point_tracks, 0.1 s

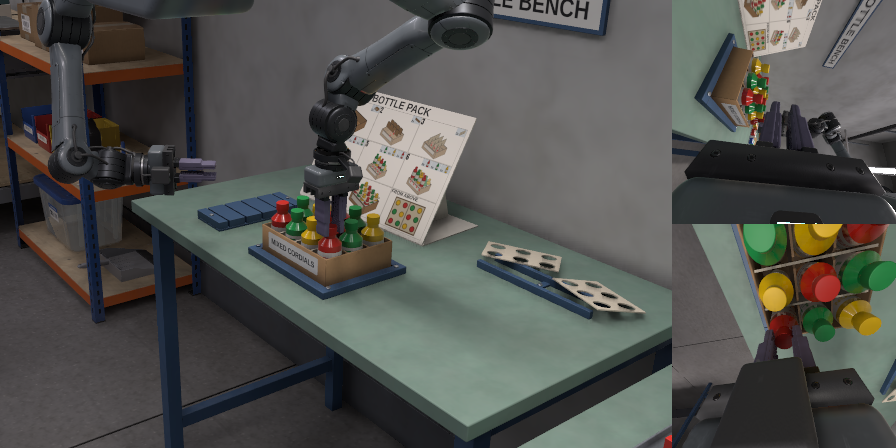R -11 6 1567, -3 93 37, 79 -21 58, 25. L -261 -111 1710, 100 1 5, 3 -93 -37, 14. Base. Camera 704, 3 -93 -37
0: (330.9, 165.8, 1.523)
1: (319.9, 228.5, 1.554)
2: (338.6, 223.6, 1.580)
10: (150.8, 168.9, 1.703)
11: (209.0, 162.0, 1.704)
12: (209.4, 177.5, 1.716)
base: (0.000, 0.000, 0.000)

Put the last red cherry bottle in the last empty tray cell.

0: (330.8, 166.4, 1.524)
1: (316.6, 229.9, 1.551)
2: (341.6, 223.4, 1.586)
10: (151.0, 168.9, 1.704)
11: (209.2, 162.0, 1.704)
12: (209.6, 177.5, 1.716)
